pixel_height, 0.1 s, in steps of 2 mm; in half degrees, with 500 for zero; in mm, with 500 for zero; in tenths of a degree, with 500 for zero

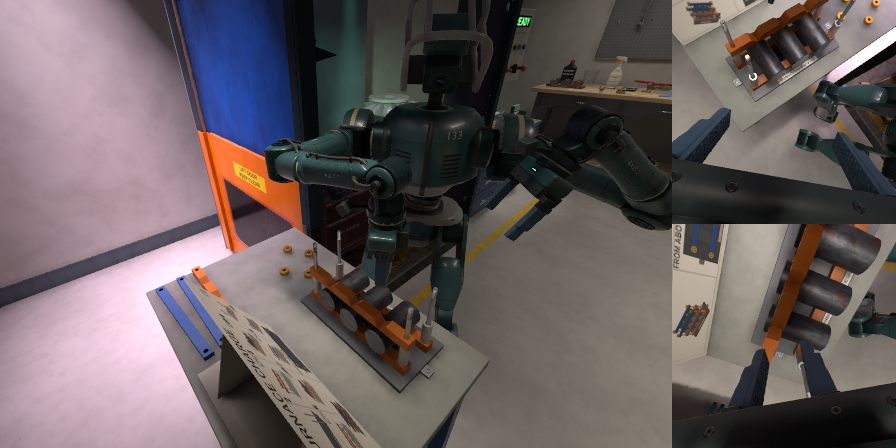R 87 413 480, 1 100 0, 25 -1 97, 35. L 335 320 539, -49 87 5, 9 0 100, 110. Base. Camera 1369, -1 52 85, 100 2 0

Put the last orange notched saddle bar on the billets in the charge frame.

R356272470500468500500 L501216525 B500500500
